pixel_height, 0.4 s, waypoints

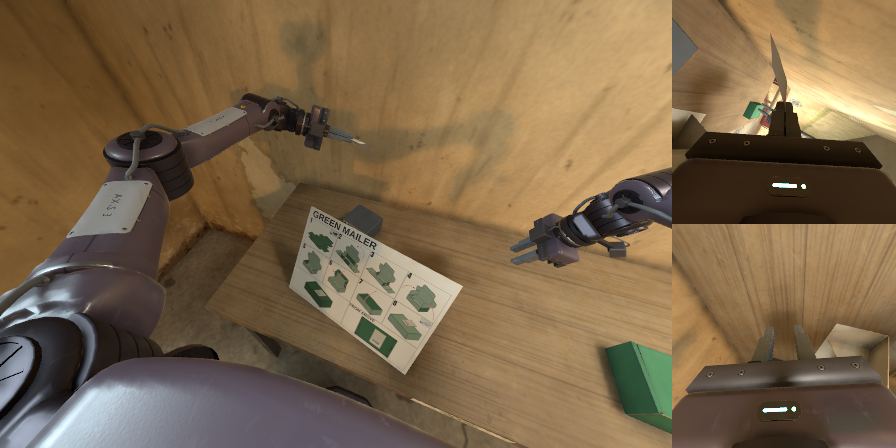R 480 499 335, -20 96 22, -34 14 -93, 28. L 36 324 629, 95 30 -2, 29 -91 31, 0. Base. Head 20 48. Camera 709, 0 75 67, 100 0 0

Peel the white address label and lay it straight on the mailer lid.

R517254211500500500500 L347137385500500500499 B500500500
